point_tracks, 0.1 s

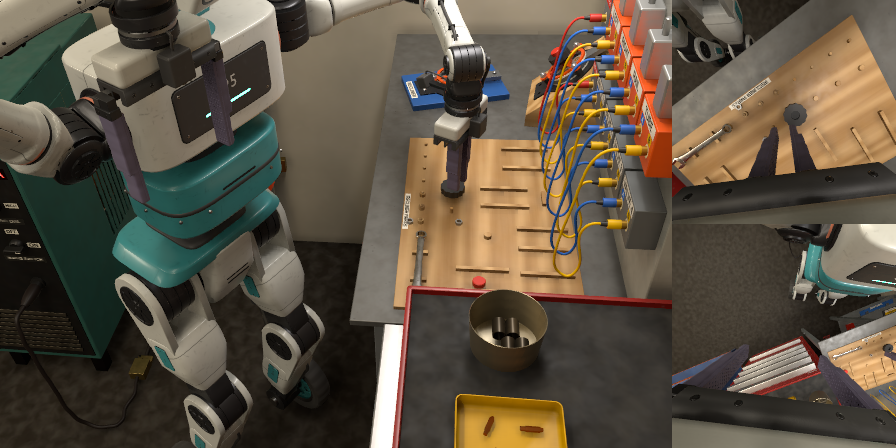R -187 -77 866, 7 75 66, 63 -54 55, 128. L 240 -88 1401, 6 74 67, 56 -58 59, 21. Base. Camera 954, -7 -75 -66
0: (159.5, 73.0, 0.786)
1: (134.5, 191.6, 0.825)
2: (225.7, 131.5, 0.907)
10: (459.5, 128.1, 1.321)
11: (460.8, 172.7, 1.414)
12: (451.3, 184.1, 1.389)
base: (0.000, 0.000, 0.000)

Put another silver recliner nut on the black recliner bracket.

0: (159.5, 73.8, 0.787)
1: (134.6, 192.2, 0.825)
2: (225.6, 132.0, 0.907)
10: (461.1, 147.0, 1.301)
11: (460.5, 190.7, 1.395)
12: (455.0, 203.6, 1.367)
